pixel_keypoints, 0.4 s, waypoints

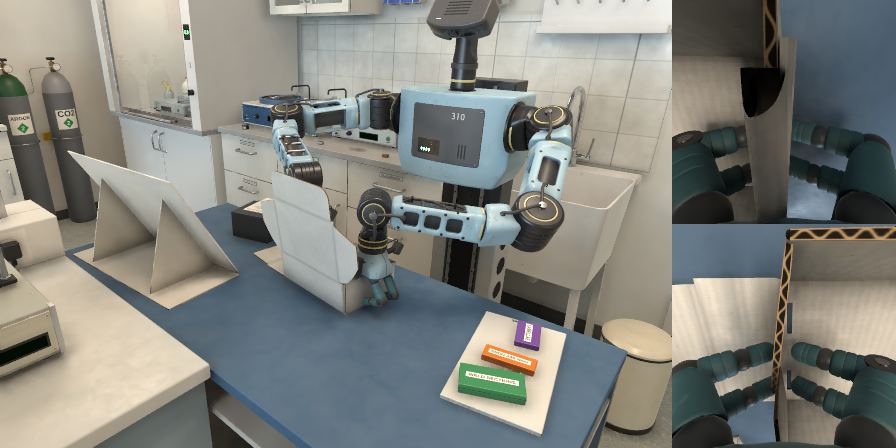R -71 98 1133, -1 93 38, 66 29 -70, 12, tips 19 -14 109, 19 14 108, -19 14 109, -19 -13 109. L 70 173 990, -2 92 38, 66 30 -68, 5, tips 19 8 106, 19 -13 106, -19 -13 107, -19 7 105. Base. Camera 1407, 1 -93 -38

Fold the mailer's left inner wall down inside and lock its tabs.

R469490500467556497472560503t500506500i500495501m500495500r500505500 L534549503535626505529621501t500498499i500504498m500505498r500497500 B500500500
